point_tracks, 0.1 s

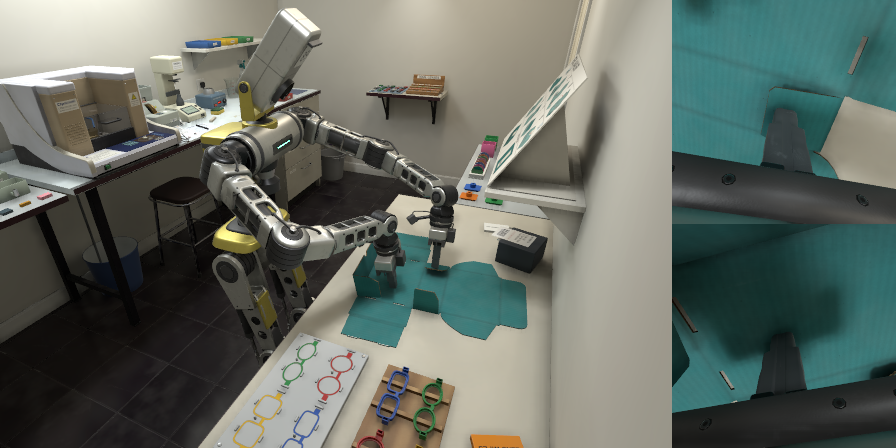R 164 171 1176, 20 83 52, 34 -56 76, 0. L 299 118 1225, -5 95 30, 35 -27 90, 0. Base. Camera 736, -2 -88 -48
0: (386.4, 249.1, 1.114)
1: (391.2, 284.6, 1.169)
2: (392.8, 280.0, 1.184)
10: (439.4, 224.4, 1.189)
11: (434.8, 261.2, 1.234)
12: (433.9, 263.6, 1.216)
base: (0.000, 0.000, 0.000)

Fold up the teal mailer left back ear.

0: (385.6, 256.1, 1.123)
1: (389.7, 291.2, 1.177)
2: (391.3, 286.6, 1.192)
10: (439.0, 232.0, 1.194)
11: (434.3, 268.3, 1.239)
12: (433.5, 270.8, 1.221)
